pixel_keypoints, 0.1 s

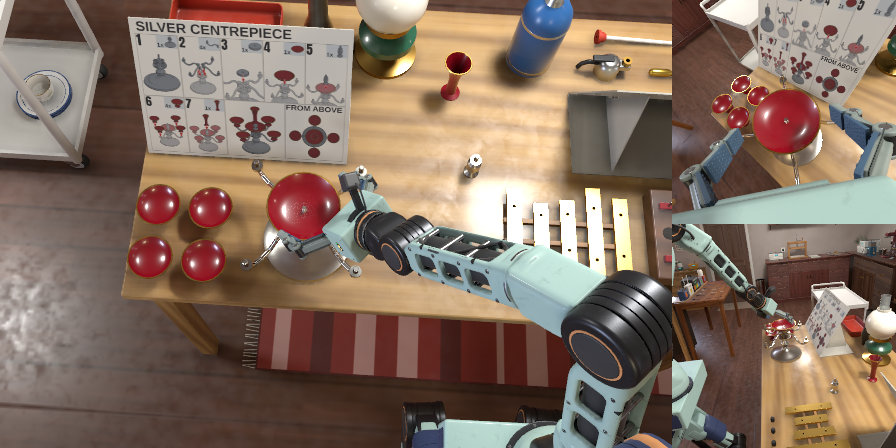R -39 -29 1244, -51 -21 83, 69 -68 25, 137. Base. Camera 1381, 1 -35 -94

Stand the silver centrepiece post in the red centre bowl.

R517468495457482499505419493 B500500500
